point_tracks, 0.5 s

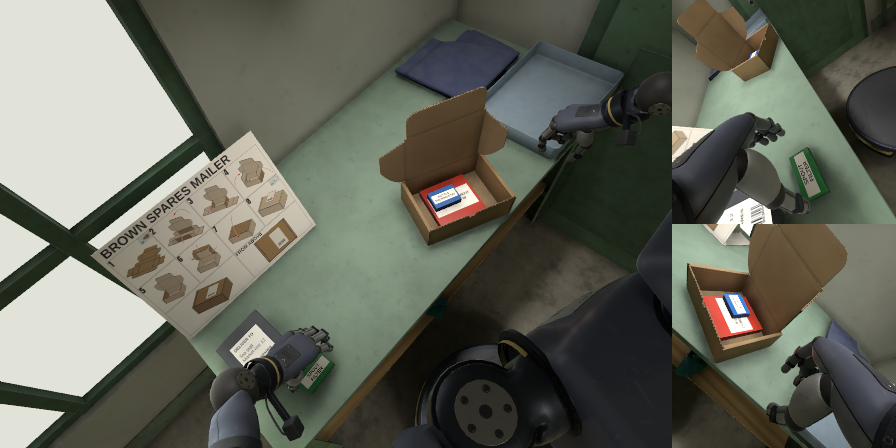R 499 -162 901, 12 51 85, -83 -43 37, 29, tips 14 17 124, 16 77 126, 6 43 74, -10 40 66, -22 39 59. L -50 289 811, 15 49 86, -63 71 -30, 90, tips 15 6 124, 21 -99 126, 4 -99 125, -13 -100 122, -28 -99 105. Camera 1712, -14 -50 -86
0: (578.1, 111.1, 0.799)
1: (568.0, 155.0, 0.892)
2: (545.8, 147.2, 0.910)
3: (0.014, 0.017, 0.124)
4: (0.016, 0.077, 0.126)
5: (0.006, 0.043, 0.074)
6: (-0.010, 0.040, 0.066)
7: (-0.022, 0.039, 0.059)
10: (296.5, 352.6, 0.708)
11: (292.1, 388.3, 0.794)
12: (327.3, 343.7, 0.827)
13: (0.015, 0.006, 0.124)
14: (0.021, -0.099, 0.126)
15: (0.004, -0.099, 0.125)
16: (-0.013, -0.100, 0.122)
17: (-0.028, -0.099, 0.105)

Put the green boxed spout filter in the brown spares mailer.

0: (577.7, 111.0, 0.799)
1: (567.7, 154.8, 0.893)
2: (545.4, 147.0, 0.911)
3: (0.015, 0.017, 0.124)
4: (0.015, 0.077, 0.126)
10: (296.7, 354.2, 0.716)
11: (292.0, 389.3, 0.801)
12: (326.9, 345.4, 0.835)
